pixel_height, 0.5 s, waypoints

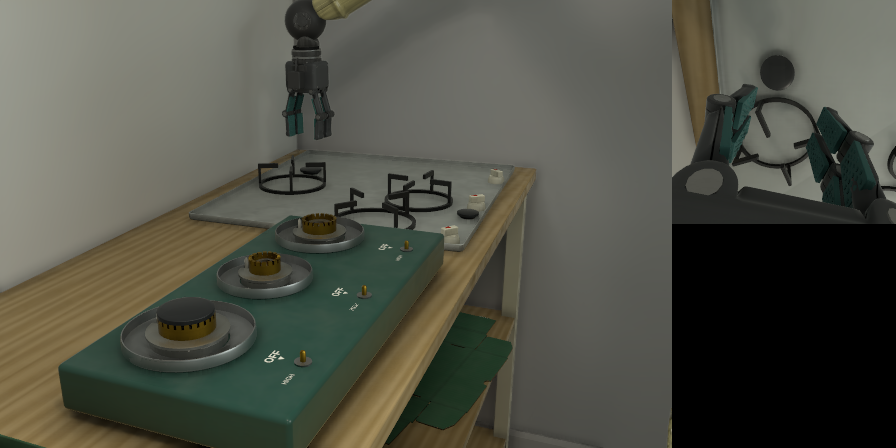R -64 305 1556, 0 100 -1, 83 -1 -56, 64. Camera 417, 0 32 95, 100 1 0

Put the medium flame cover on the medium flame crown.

R310135091501497500500
